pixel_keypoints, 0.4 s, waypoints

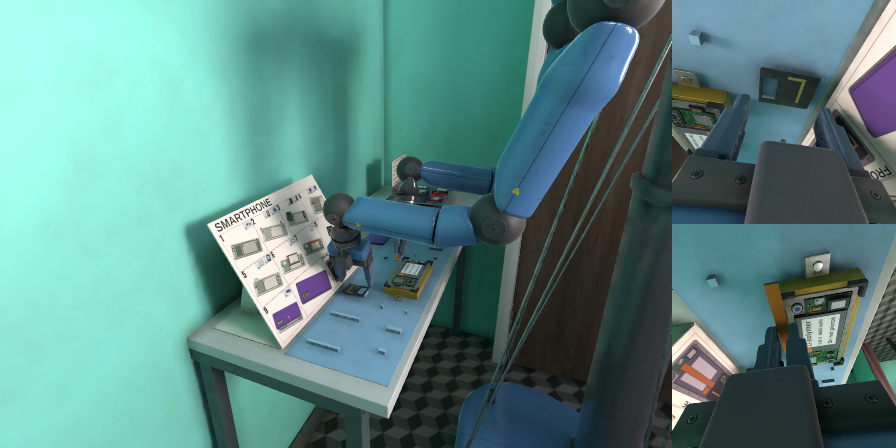R 184 71 1077, -10 99 7, 90 12 -43, 10. L 52 138 976, 20 76 62, -89 -12 43, 70. Base. Camera 1309, -5 -93 -36

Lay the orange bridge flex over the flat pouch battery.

R576489449568554447575556450 L511528500 B500500500
